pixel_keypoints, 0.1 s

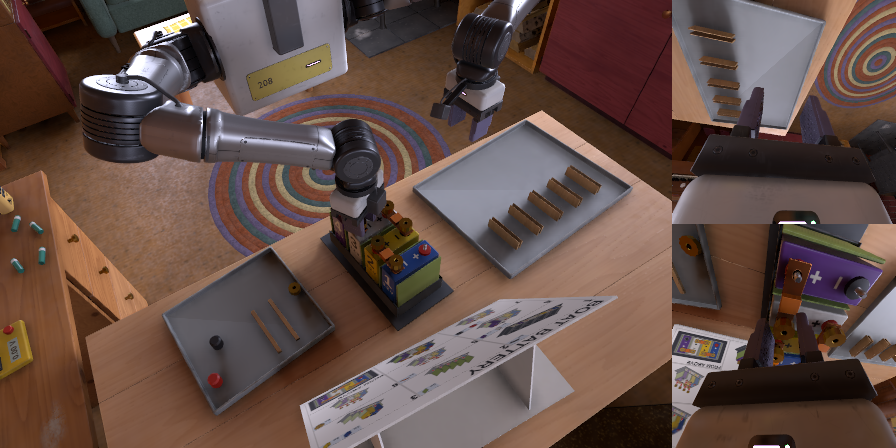R 44 -7 821, 10 60 79, 53 -70 47, 30. L 254 -192 864, 10 61 79, -56 -62 55, 47. Base. Camera 799, -10 -61 -79

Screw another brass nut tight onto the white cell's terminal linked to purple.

R519426500523509496523477504 L639269500 B500500500
